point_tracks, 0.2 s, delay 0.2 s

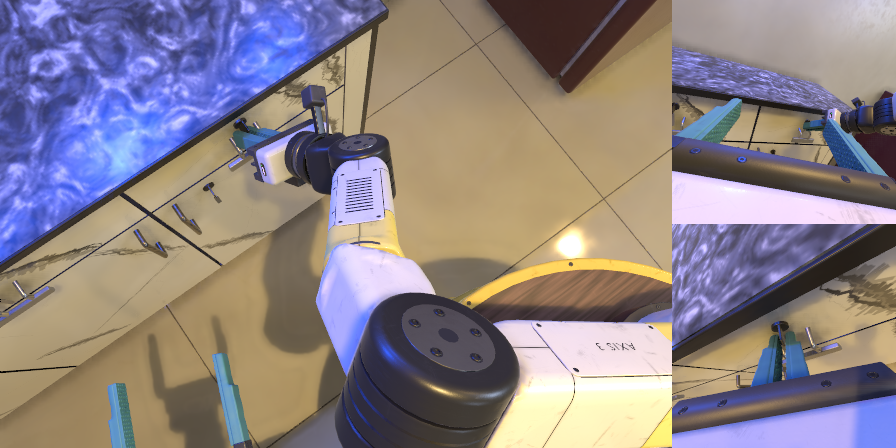R -134 -130 903, -63 -26 73, 75 -45 49, 8. L -185 173 670, -26 -92 29, 96 -29 -3, 110. Camera 1685, 0 -20 -98
0: (292.2, 150.4, 0.815)
1: (237.9, 140.0, 0.896)
2: (253.1, 133.0, 0.909)
10: (189.7, 492.1, 0.635)
11: (224.3, 362.7, 0.667)
12: (113.5, 395.1, 0.672)

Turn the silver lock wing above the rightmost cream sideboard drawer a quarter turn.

0: (305.2, 144.8, 0.830)
1: (239.6, 138.0, 0.894)
2: (249.3, 135.4, 0.908)
10: (189.7, 492.1, 0.635)
11: (224.3, 362.7, 0.668)
12: (113.4, 395.2, 0.672)
